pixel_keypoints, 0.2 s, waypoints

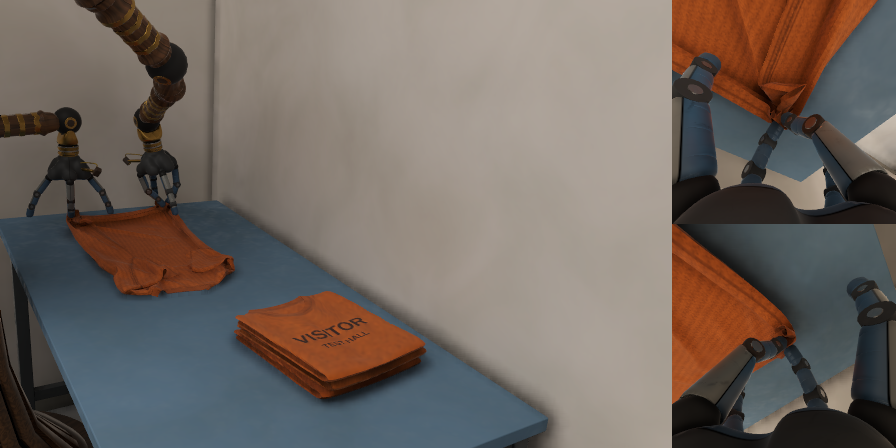R -575 -76 2201, 9 92 39, 86 -27 43, 0, tips 0 -7 179, 115 0 177, 3 11 177, -116 0 177. L -826 -40 2049, -8 95 30, 38 30 -87, 0, tips 0 7 180, 116 0 177, 2 -12 179, -116 0 177. Base. Camera 1489, 7 -95 -30

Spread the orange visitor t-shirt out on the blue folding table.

R321413500325465500331463500t500531476i500500500m497462470r500500500 L235424500237481500236478500t500468476i500500500m498543466r500500501 B500500500
